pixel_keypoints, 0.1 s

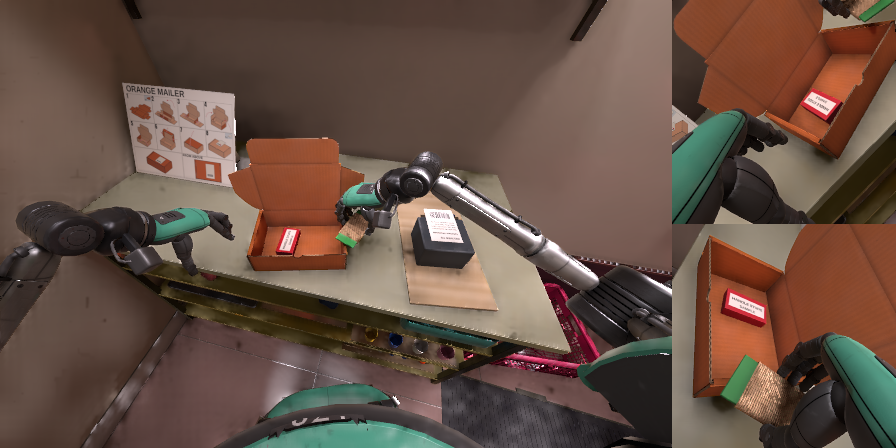R 47 2 552, 1 61 80, -84 -42 34, 50, tips 14 11 124, 21 76 125, 4 77 125, -12 76 122, -27 73 110. L -261 55 473, 2 61 79, -47 70 -53, 86, tips 15 5 125, 20 -93 128, 4 -99 125, -12 -100 121, -27 -98 106. Base. Head -7 44. Camera 520, 1 -67 -74

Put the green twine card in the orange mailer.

R503445510514502519493492500t501513499i500494499m499497499r500498500l500500500 L344483500t500500500i500495498m500500500r500500500l499499499 B500500500
